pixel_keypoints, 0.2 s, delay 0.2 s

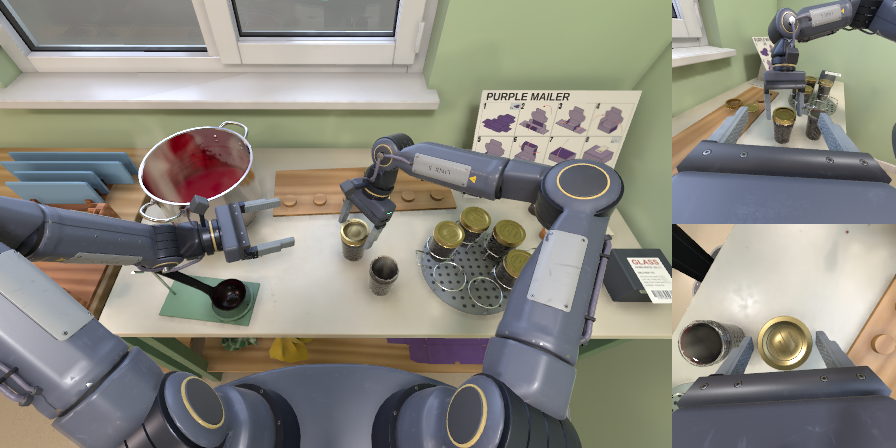R 48 17 788, -30 72 62, -61 -65 46, 86. L -114 -4 668, 92 -21 33, 36 76 -54, 96. Base. Head 0 54. Camera 756, 0 -58 -82

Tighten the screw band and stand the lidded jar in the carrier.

R524455485538520521498500486 L385514500 B500500500 E501500
